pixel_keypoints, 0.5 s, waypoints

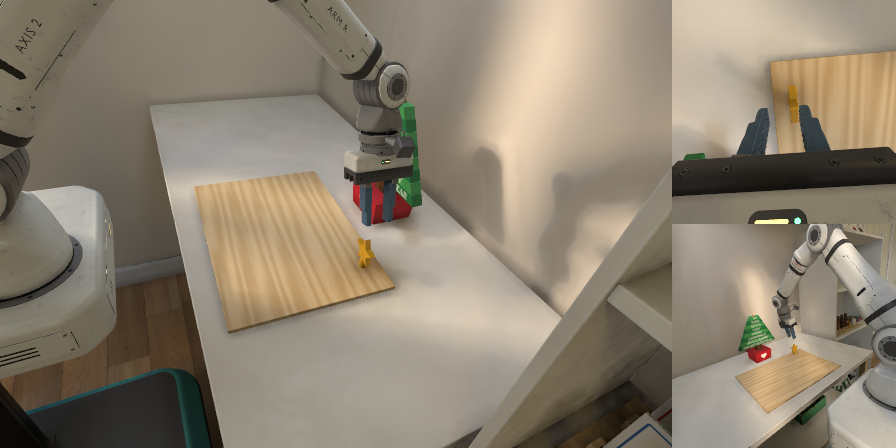R 75 -14 691, 2 91 40, -92 18 -36, 32. Base. Camera 529, 9 -79 -61

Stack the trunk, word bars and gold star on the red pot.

R534415518544506517519514518 B500500500
